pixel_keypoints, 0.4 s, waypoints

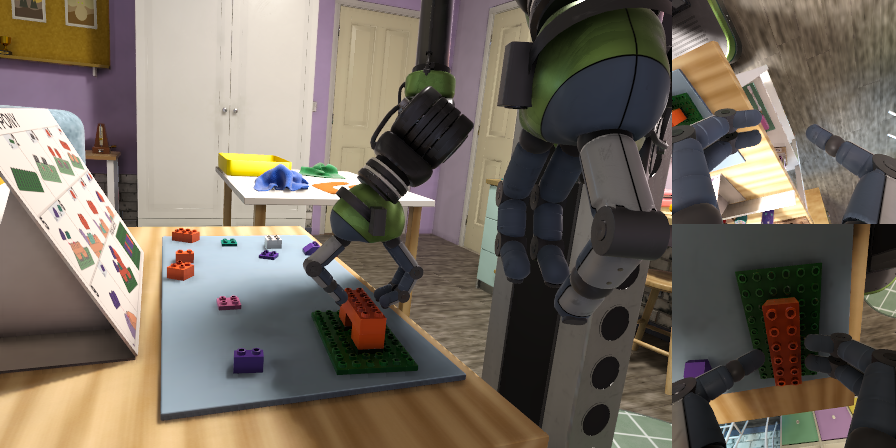R 32 103 596, -6 98 21, 97 1 24, 38, tips 0 -27 127, 12 28 129, -12 28 130. L 119 42 262, -8 98 20, -10 19 -98, 43, tips 0 31 129, 12 -30 131, -12 -30 130. Base. Camera 278, 7 -98 -21

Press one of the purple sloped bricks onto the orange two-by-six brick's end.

R496447433463597434515596438t500498502i500502501m500502501 L751275500t500500500i500500500m500500500 B500500500
